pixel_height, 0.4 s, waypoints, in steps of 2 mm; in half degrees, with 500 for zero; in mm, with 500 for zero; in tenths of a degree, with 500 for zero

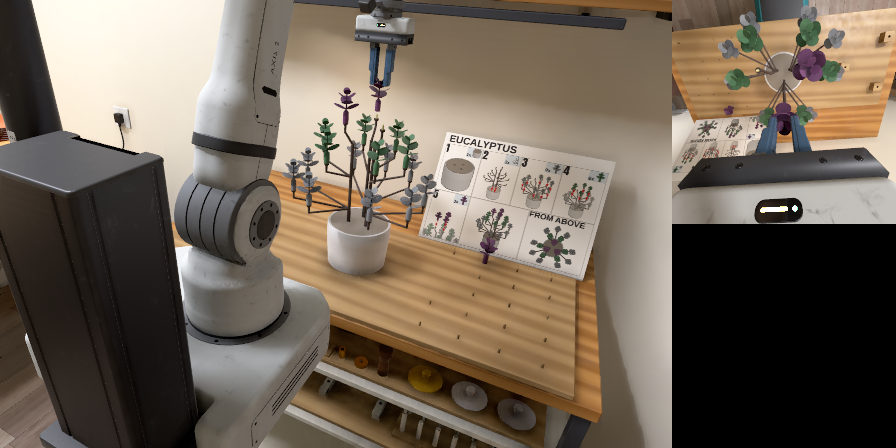R 103 176 976, 1 100 -1, -90 1 43, 19. Base. Camera 1466, 3 48 88, 100 -5 0

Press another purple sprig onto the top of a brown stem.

R379080644500500500481 B500500500
